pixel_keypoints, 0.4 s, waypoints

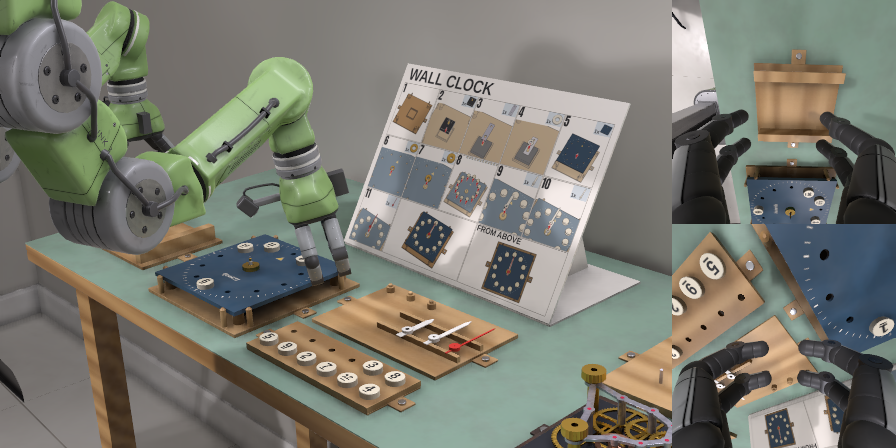R -9 65 1343, 24 90 37, -14 -35 93, 29, tips 18 -22 130, 18 22 131, -18 22 130, -18 -22 131. L -310 -52 1605, 6 94 35, 76 -27 59, 80, tips 18 48 147, 18 -48 147, -18 -48 146, -18 48 146. Base. Camera 588, -6 -93 -35

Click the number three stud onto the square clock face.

R519517382548665383541639387t500500500i500500500m500500500r500500500 L296341500333438501277463499t500500500i500500500m500500500r500500500 B500500500
